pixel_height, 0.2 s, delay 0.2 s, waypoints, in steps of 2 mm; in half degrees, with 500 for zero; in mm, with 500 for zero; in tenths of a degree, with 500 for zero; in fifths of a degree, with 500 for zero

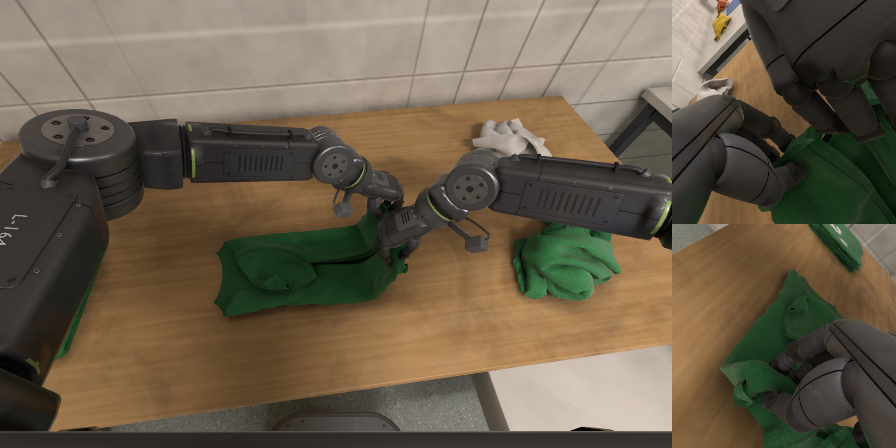R 107 513 286, 7 100 1, -100 7 -7, 2, tips 17 34 103, 24 49 106, 4 49 106, -11 44 103, -23 44 92. L 93 515 379, 7 100 1, -98 7 -21, 0, tips 17 -37 102, 23 -50 106, 3 -50 105, -11 -44 103, -24 -45 92. Base. Head 0 55. Camera 1423, 0 82 57, 100 0 0

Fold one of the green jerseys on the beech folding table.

R368248474500500497498t500526486i492483492m500491496r501498499l499501500 L358205473501500497501t500478488i494518492m501508497r500501499l500500500 E500502
